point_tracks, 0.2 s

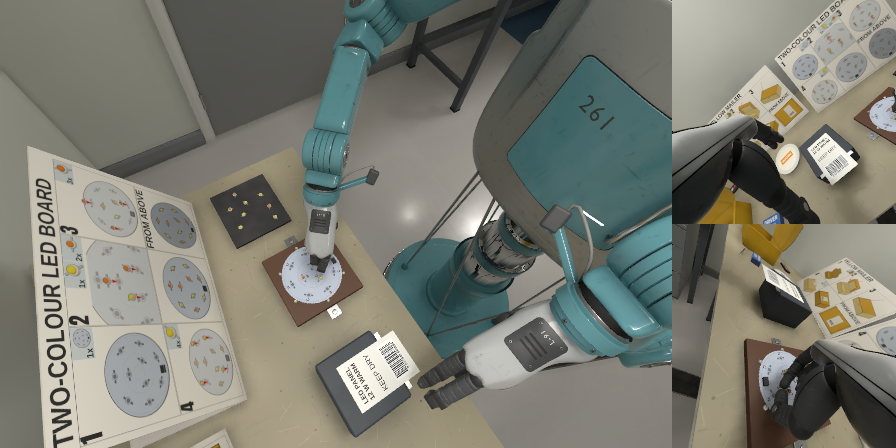R -26 62 704, -4 45 89, -16 88 -45, 0, tips 17 36 107, 19 54 108, 7 45 65. L 156 160 418, -4 45 89, 85 -46 27, 96, tips 15 12 123, 21 -106 124, 4 -106 125. Base. Camera 1484, 4 -45 -89
0: (322.7, 227.8, 0.597)
1: (323.0, 249.1, 0.708)
2: (321.3, 258.2, 0.699)
3: (0.017, 0.036, 0.107)
4: (0.019, 0.054, 0.108)
5: (0.007, 0.045, 0.065)
10: (516.8, 342.5, 0.310)
11: (500.5, 330.5, 0.433)
12: (428.2, 385.4, 0.402)
13: (0.015, 0.012, 0.123)
14: (0.021, -0.106, 0.124)
15: (0.004, -0.106, 0.125)
base: (0.000, 0.000, 0.000)

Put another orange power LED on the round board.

0: (322.7, 229.3, 0.602)
1: (323.2, 250.2, 0.714)
2: (321.0, 259.2, 0.705)
3: (0.018, 0.040, 0.105)
4: (0.020, 0.051, 0.106)
10: (516.8, 342.5, 0.310)
11: (500.4, 330.5, 0.433)
12: (428.2, 385.4, 0.402)
